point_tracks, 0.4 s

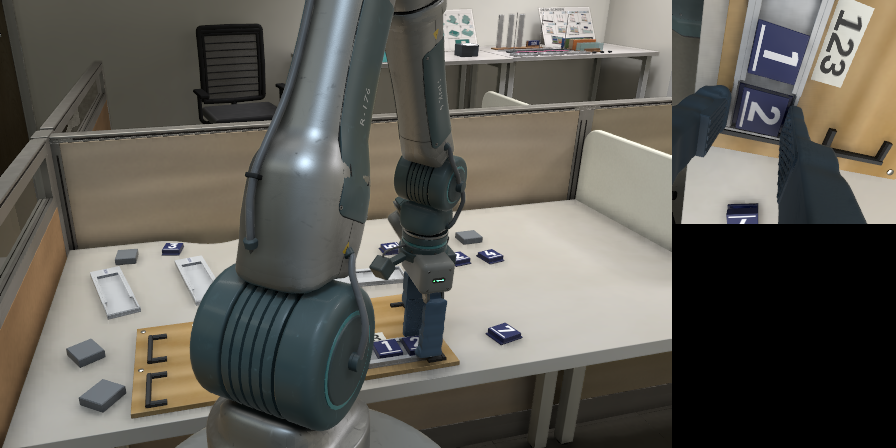R 120 160 928, -2 89 45, -24 -44 86, 44. Base. Camera 532, 0 -93 -38
0: (421.2, 260.2, 0.874)
1: (421.9, 341.6, 0.901)
2: (406.9, 316.7, 0.956)
base: (0.000, 0.000, 0.000)

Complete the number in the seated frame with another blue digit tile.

0: (450.3, 262.2, 0.862)
1: (450.1, 344.4, 0.890)
2: (433.3, 318.8, 0.944)
